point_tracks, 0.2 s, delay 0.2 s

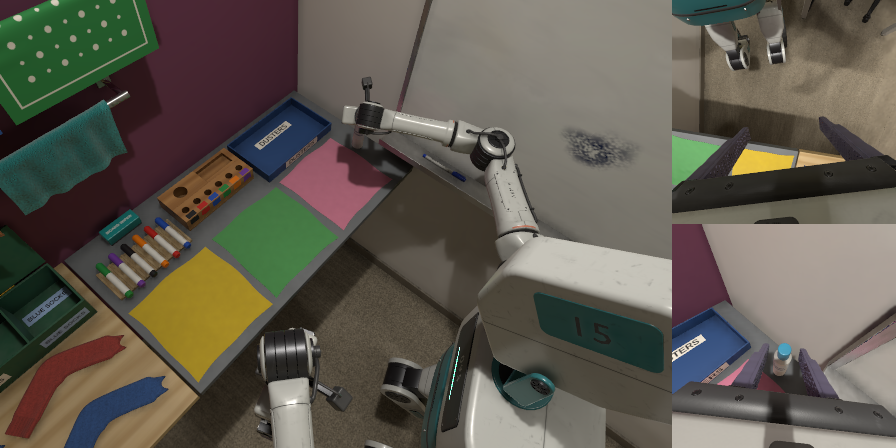R 80 -322 1295, -1 -23 97, 99 10 4, 55. L -84 301 755, -8 52 85, -34 78 -52, 128. Base. Camera 1799, 8 -53 -85
0: (364.6, 116.3, 1.178)
1: (349.1, 115.7, 1.293)
2: (373.6, 118.3, 1.296)
10: (286.6, 378.3, 0.653)
11: (270.0, 436.6, 0.717)
12: (303.3, 353.5, 0.794)
base: (0.000, 0.000, 0.000)

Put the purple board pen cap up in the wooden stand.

0: (364.2, 116.5, 1.186)
1: (348.8, 115.8, 1.301)
2: (373.2, 118.4, 1.304)
10: (286.5, 378.3, 0.653)
11: (270.0, 436.6, 0.717)
12: (303.3, 353.5, 0.794)
